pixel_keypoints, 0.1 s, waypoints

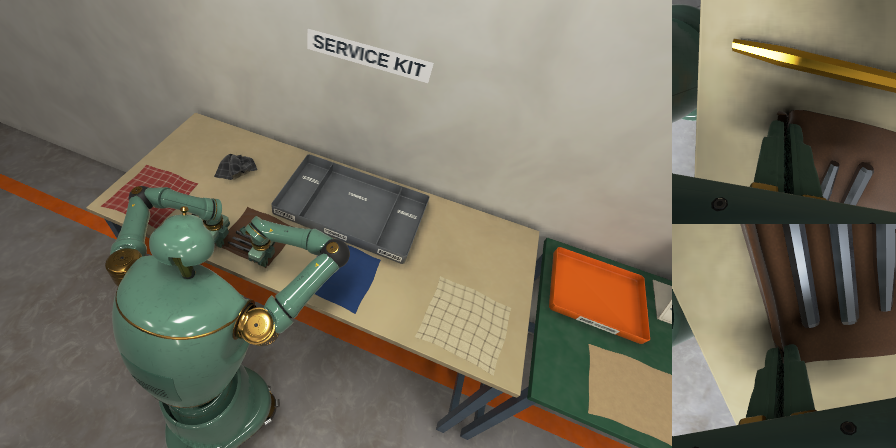R -276 148 1475, -6 62 78, 40 -70 59, 3. L -457 76 1518, -7 62 78, 41 -70 59, 3. Base. Camera 1287, 7 -62 -78

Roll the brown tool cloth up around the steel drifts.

R428517501427552494431543500 L381490500386518494384522499 B500500500
